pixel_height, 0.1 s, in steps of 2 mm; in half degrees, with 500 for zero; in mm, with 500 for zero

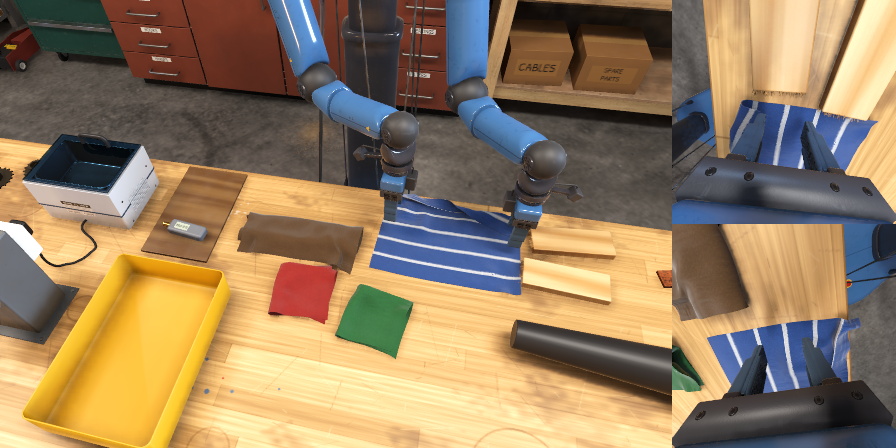R 99 861 734, -1 100 -7, 30 7 95, 50. L 373 878 664, -1 100 -2, -24 -2 -97, 50. Camera 1799, -3 78 62, 100 4 0

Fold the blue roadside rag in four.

R391213458505494500500 L512236453502500499500
